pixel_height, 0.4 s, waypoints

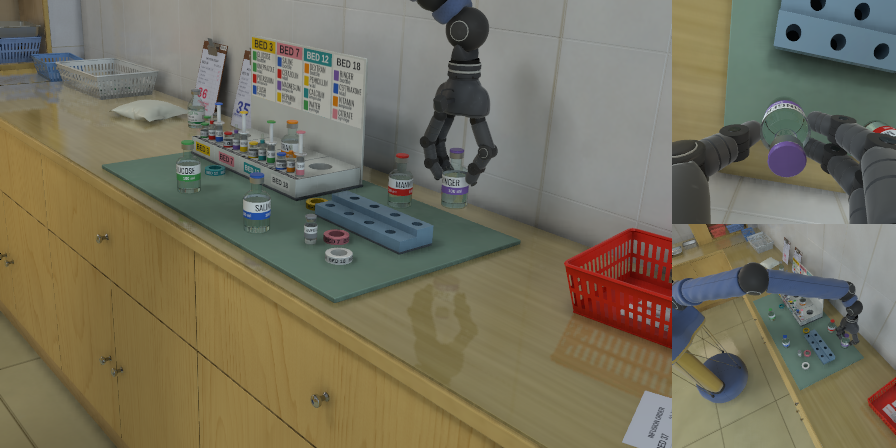R 246 410 1439, 2 100 0, -72 2 69, 42, tips 0 -33 176, 15 32 178, -15 30 178. Base. Camera 544, 1 34 94, 100 -4 0

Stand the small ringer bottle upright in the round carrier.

R395142164501500501485t500513496i500489497m500490497 B500500500
